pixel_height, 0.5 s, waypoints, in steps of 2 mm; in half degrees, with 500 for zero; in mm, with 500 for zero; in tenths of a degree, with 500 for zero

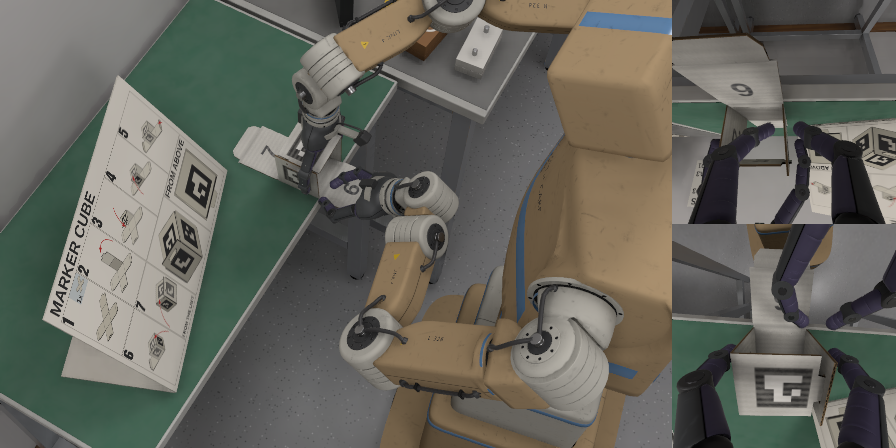R -25 1469 885, 0 100 0, -46 -1 -89, 105, tips 0 -62 146, 0 60 147. L -8 1488 831, -66 63 40, -49 3 -87, 21, tips 0 19 146, 0 -18 146. Base. Camera 2398, 0 89 46, 100 0 0

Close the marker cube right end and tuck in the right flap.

R321159464500500500496t500497500i500493500 L342207462499566526499t500501500i500500500
